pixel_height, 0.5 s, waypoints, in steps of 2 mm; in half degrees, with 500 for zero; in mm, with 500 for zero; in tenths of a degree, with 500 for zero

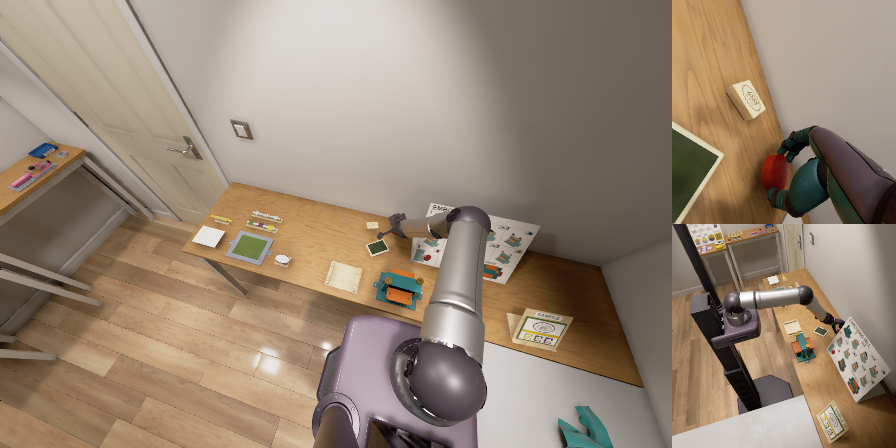R 308 976 617, 36 93 8, -23 0 97, 44, tips 14 17 124, 25 77 125, 7 76 125, -10 41 57, -21 40 52. Base. Camera 1816, 0 83 55, 100 0 0

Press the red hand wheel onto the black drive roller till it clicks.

R402239451493512535485t503529493i498485497m499489497r499503499l500501499 B500500500
